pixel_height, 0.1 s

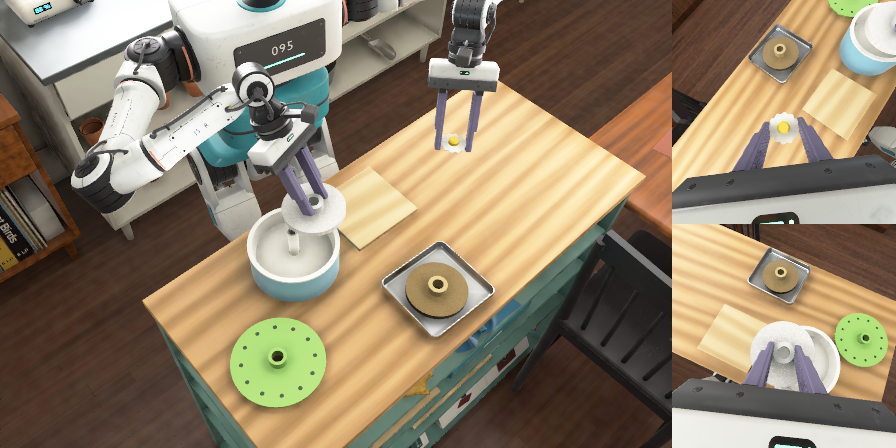R -40 918 738, 37 90 -22, -53 1 -85, 37. L 241 921 890, -4 91 -42, -99 0 10, 50. Base. Camera 1078, 0 80 60, 100 0 0

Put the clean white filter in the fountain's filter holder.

R297213158500509501465 L452143156500500500490 B500500500
